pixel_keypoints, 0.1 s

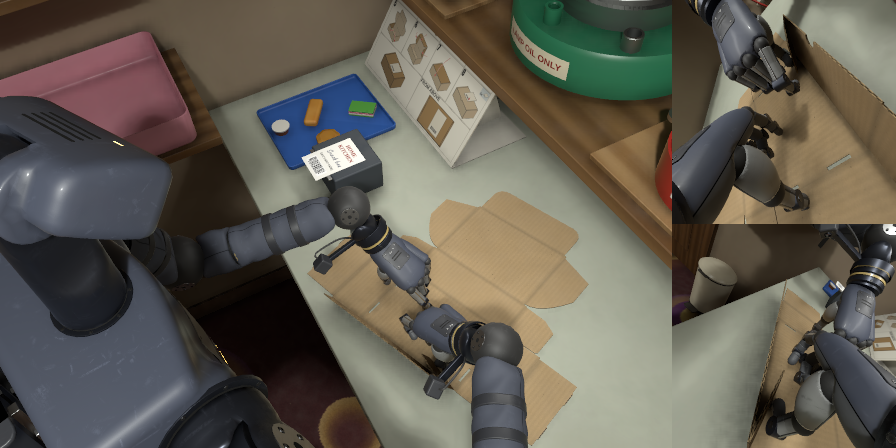R 157 222 1149, 2 54 84, -63 -65 43, 30, tips 16 16 107, 16 79 108, 6 43 75, -10 40 66, -21 39 60. L 133 130 1229, 23 50 84, -73 -48 48, 58, tips 15 4 125, 15 -96 125, 6 -44 74, -10 -40 66, -22 -39 60. Base. Camera 1064, -10 -62 -78

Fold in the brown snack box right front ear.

R595646502598703502578672501t500500500i500500500m500500500r500500500l501500499 L560569515556598510582626517t506480501i502510502m500500500r500500499l500500500
